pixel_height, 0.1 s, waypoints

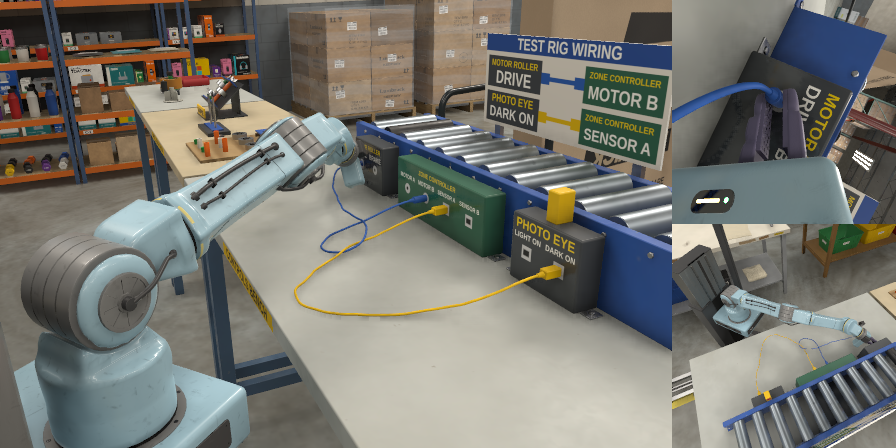R 34 384 1449, 30 45 84, -21 -83 52, 12. Base. Camera 448, -1 35 94, 100 4 0

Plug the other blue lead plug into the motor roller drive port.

R355160065501501499488 B500500500
